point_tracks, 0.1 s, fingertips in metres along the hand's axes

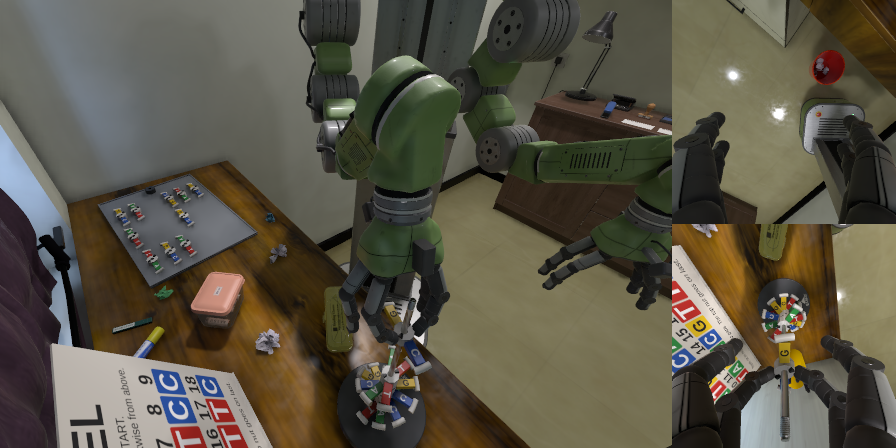R 78 124 392, 5 90 43, 94 -19 29, 88, tips 19 -54 147, 18 50 150, -18 18 146, -18 -18 146. L 467 112 559, -3 78 63, -96 -19 19, 126, tips 18 74 147, 18 -74 147, -18 -74 147, -18 74 147. Base. Camera 579, 3 -78 -63
0: (399.7, 237.2, 0.341)
1: (357.7, 332.5, 0.376)
2: (432.0, 308.3, 0.408)
3 thumb: (0.019, -0.054, 0.147)
4 index: (0.018, 0.050, 0.150)
5 middle: (-0.018, 0.018, 0.146)
6 ring: (-0.018, -0.018, 0.146)
10: (633.3, 235.1, 0.483)
11: (547.1, 275.6, 0.573)
12: (637.1, 294.3, 0.545)
13 thumb: (0.018, 0.074, 0.147)
14 index: (0.018, -0.074, 0.147)
15 middle: (-0.018, -0.074, 0.147)
16 ring: (-0.018, 0.074, 0.147)
base: (0.000, 0.000, 0.000)

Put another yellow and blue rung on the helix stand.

0: (386.2, 260.7, 0.387)
1: (355.1, 352.7, 0.407)
2: (424.7, 328.6, 0.438)
4 index: (0.018, 0.051, 0.150)
5 middle: (-0.018, 0.003, 0.141)
6 ring: (-0.018, -0.003, 0.140)
10: (633.4, 235.5, 0.483)
11: (547.2, 276.0, 0.572)
12: (637.2, 294.7, 0.544)
